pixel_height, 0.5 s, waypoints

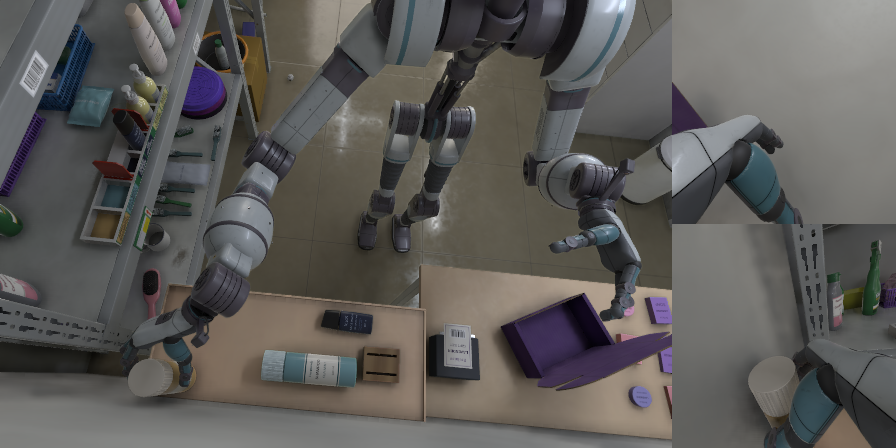R -318 887 3, -12 71 -69, -99 0 16, 85, tips 21 5 153, 30 111 155, 6 111 155. L 493 666 166, -81 -15 -57, -58 -4 82, 119, tips 21 13 152, 30 -130 154, 6 -130 154. Base. Camera 1045, 5 93 36, 100 -6 0

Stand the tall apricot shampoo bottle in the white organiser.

R158374157500500500489t500506500i500495500m500495500 L585277379t500500500 B500500500
